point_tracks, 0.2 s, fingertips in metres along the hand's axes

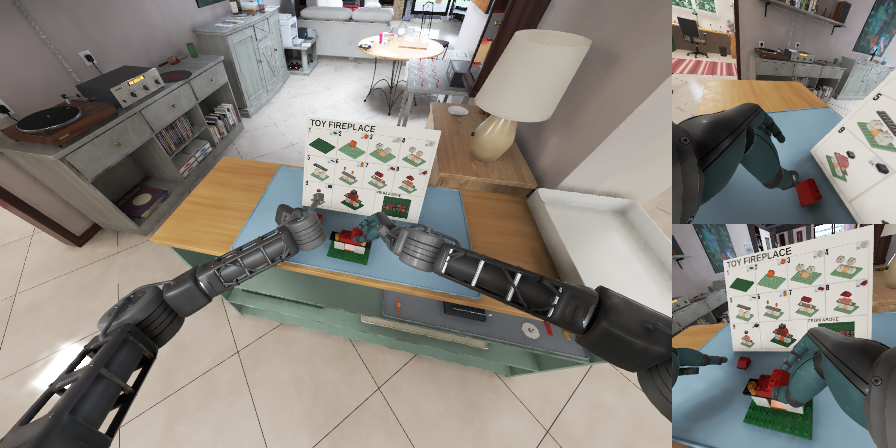R 66 25 646, -65 31 69, 30 -74 61, 14, tips 15 26 124, 16 66 126, 6 45 63, -10 42 56. L -118 -36 725, 23 -5 97, 95 25 -21, 32, tips 15 -14 124, 15 -80 125, 6 -43 74, -10 -40 66. Base. Camera 618, 0 -63 -78
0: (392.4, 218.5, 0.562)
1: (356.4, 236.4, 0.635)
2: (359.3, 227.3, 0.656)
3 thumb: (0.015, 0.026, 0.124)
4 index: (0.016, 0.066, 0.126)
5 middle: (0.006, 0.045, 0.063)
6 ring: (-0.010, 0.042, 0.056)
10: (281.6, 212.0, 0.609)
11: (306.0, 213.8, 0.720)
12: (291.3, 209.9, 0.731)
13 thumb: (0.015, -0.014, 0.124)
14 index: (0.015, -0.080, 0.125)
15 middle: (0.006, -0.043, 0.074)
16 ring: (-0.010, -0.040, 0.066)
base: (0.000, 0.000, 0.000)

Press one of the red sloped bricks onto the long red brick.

0: (391.8, 218.6, 0.565)
1: (356.6, 234.6, 0.642)
2: (358.3, 229.2, 0.655)
3 thumb: (0.020, 0.058, 0.112)
4 index: (0.021, 0.033, 0.112)
6 ring: (-0.011, 0.043, 0.056)
10: (281.8, 212.0, 0.609)
11: (306.1, 213.8, 0.720)
12: (291.4, 209.9, 0.731)
